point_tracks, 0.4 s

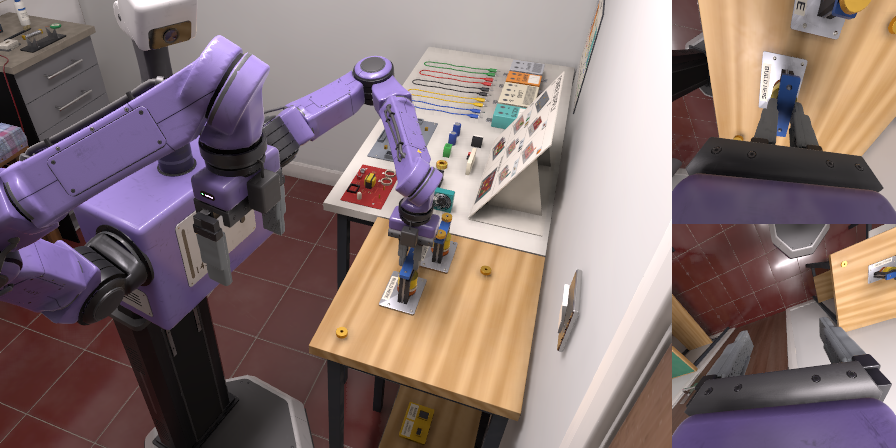R -106 27 672, 0 77 64, 52 -55 66, 94. L 161 78 1208, 0 77 64, 93 23 -28, 21. Base. Camera 941, 0 -77 -64
0: (235.0, 162.1, 0.595)
1: (215.8, 274.3, 0.634)
2: (274.8, 219.7, 0.709)
10: (413.9, 216.3, 1.131)
11: (418.3, 261.5, 1.202)
12: (400.0, 256.7, 1.214)
base: (0.000, 0.000, 0.000)

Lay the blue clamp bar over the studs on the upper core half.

0: (234.9, 162.1, 0.595)
1: (215.7, 274.3, 0.634)
2: (274.6, 219.8, 0.709)
10: (413.3, 220.7, 1.138)
11: (415.6, 264.8, 1.211)
12: (401.8, 261.2, 1.220)
